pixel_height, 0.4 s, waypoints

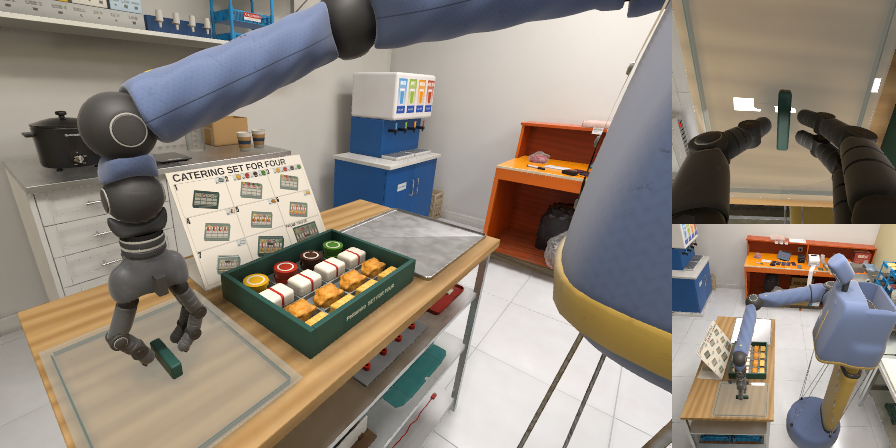R -282 415 463, 0 100 0, 68 0 73, 32, tips 0 -28 177, 15 27 178, -15 27 178. Base. Camera 471, 1 37 93, 100 -3 0

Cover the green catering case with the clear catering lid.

R165352036500500500499t500501500i500500500m500500500 B500500501
